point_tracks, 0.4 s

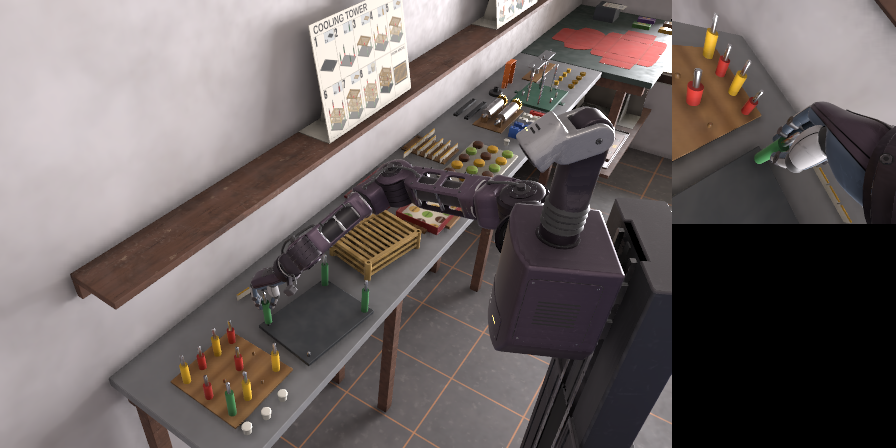R -167 192 1394, -1 79 61, -96 -18 21, 10, tips 12 27 105, 21 50 106, 5 48 105, -8 36 47, -18 35 42. Base. Camera 1090, 1 -79 -61
0: (261.5, 265.9, 1.321)
1: (270.8, 304.5, 1.391)
2: (259.1, 302.0, 1.397)
3: (0.012, 0.027, 0.105)
4: (0.021, 0.050, 0.106)
5: (0.005, 0.048, 0.105)
6: (-0.008, 0.036, 0.047)
7: (-0.018, 0.035, 0.042)
base: (0.000, 0.000, 0.000)

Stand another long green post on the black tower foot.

0: (262.2, 270.4, 1.328)
1: (269.4, 308.2, 1.400)
2: (261.6, 306.5, 1.404)
3: (0.014, 0.040, 0.101)
4: (0.018, 0.040, 0.103)
5: (0.005, 0.044, 0.103)
6: (-0.008, 0.036, 0.046)
